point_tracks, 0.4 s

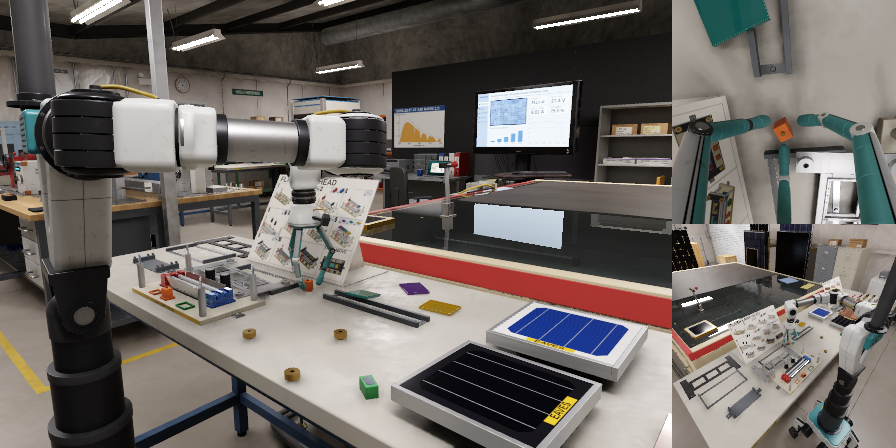R -72 146 1164, 3 98 20, -98 7 -18, 41, tips 0 -27 200, 23 13 200, -23 14 200. Base. Camera 374, -2 -98 -18
0: (304.5, 234.5, 1.140)
1: (318.4, 279.7, 1.169)
2: (294.5, 281.8, 1.159)
3: (0.000, -0.027, 0.200)
4: (0.023, 0.013, 0.200)
5: (-0.023, 0.014, 0.200)
base: (0.000, 0.000, 0.000)

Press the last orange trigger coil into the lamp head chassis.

0: (305.0, 234.0, 1.142)
1: (318.4, 279.7, 1.169)
2: (294.5, 281.4, 1.158)
5: (-0.023, 0.014, 0.199)
